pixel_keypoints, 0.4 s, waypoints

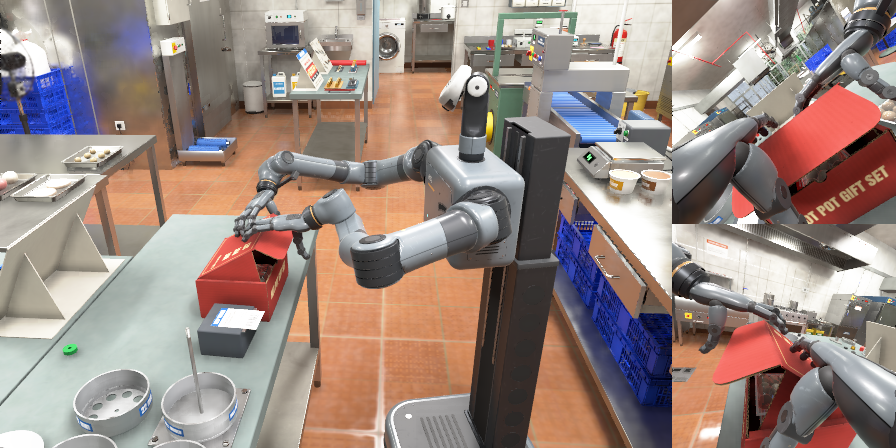R -200 27 1571, 25 97 -6, -59 10 -80, 96, tips 17 -36 108, 32 129 107, 6 131 107, -20 130 104. L -162 67 1446, -36 83 44, 93 36 7, 96, tips 17 37 106, 32 -130 106, 6 -131 108, -20 -130 104. Base. Camera 852, -2 -90 -43

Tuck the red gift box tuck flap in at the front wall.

R422454499444509500417516500t500498498i499498502m500501500r500501499 L453480502459547502419524502t500500500i500501501m500500500r500499500 B500500500
